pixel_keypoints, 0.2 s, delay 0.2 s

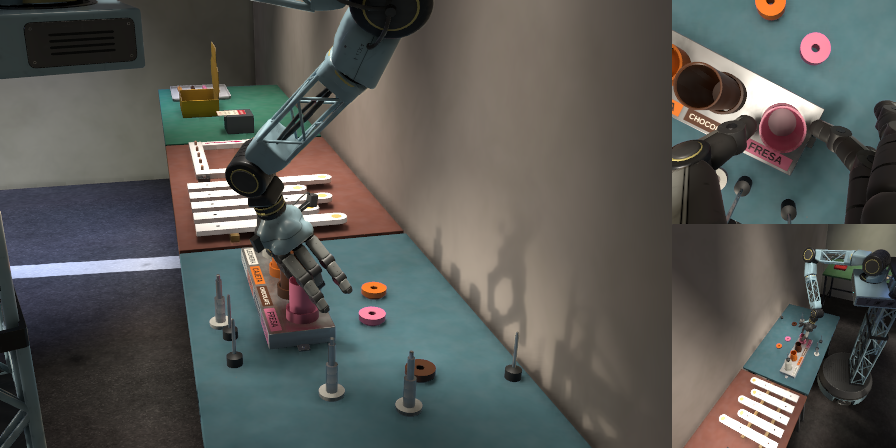R -69 110 1526, 30 77 57, 62 30 -73, 62, tips 0 -44 176, 30 106 171, 0 41 178, -30 105 171. Camera 1576, 1 -93 -37

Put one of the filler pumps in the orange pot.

R417488498424547499452566498t500498500i500518487m500501500r500519486
